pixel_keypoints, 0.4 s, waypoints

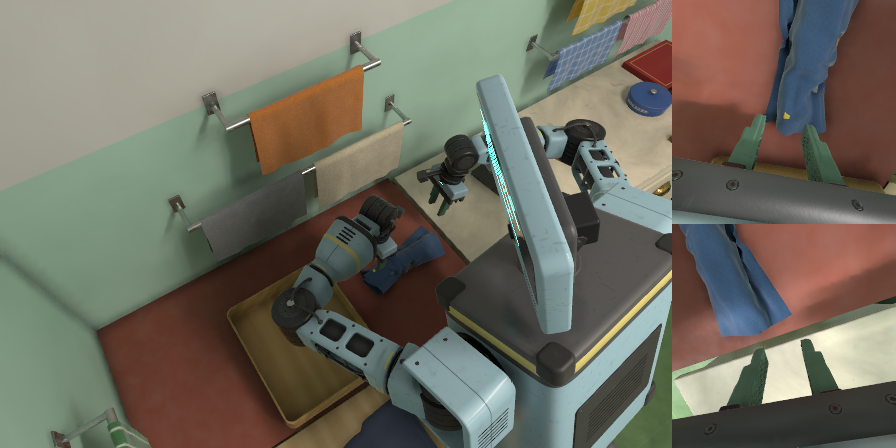R 290 -52 1366, -12 61 78, -43 -74 51, 37. L 106 94 1294, 3 57 82, 54 68 -49, 40. Base. Camera 1220, -3 -55 -83

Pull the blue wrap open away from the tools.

R591445491590492497579475493 L540514500 B500500500
